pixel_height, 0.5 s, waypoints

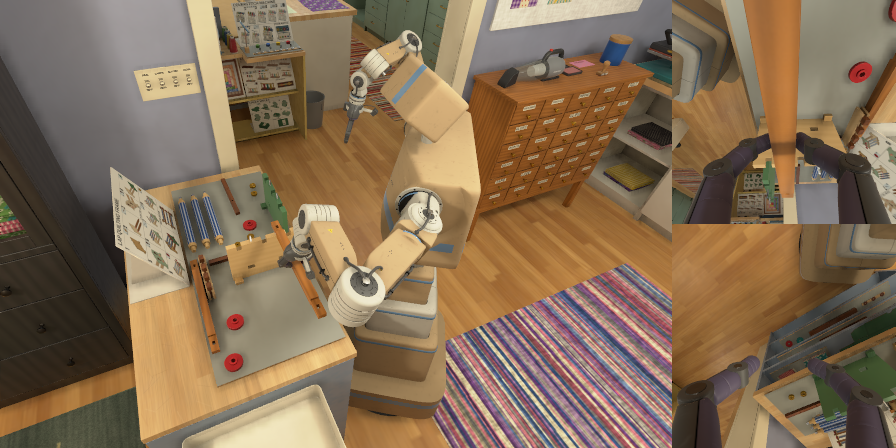R 70 817 1368, -17 99 3, -18 0 -98, 50, tips 0 -34 146, 0 33 147. L -89 870 753, -18 91 38, -91 0 -42, 17, tips 0 17 145, 0 -17 146. Base. Camera 1116, 2 69 73, 100 -3 0

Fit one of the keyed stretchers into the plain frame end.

R346135299500500500501t500499500i500500500 L302298068500501498485t500472484i500543472 B500500500
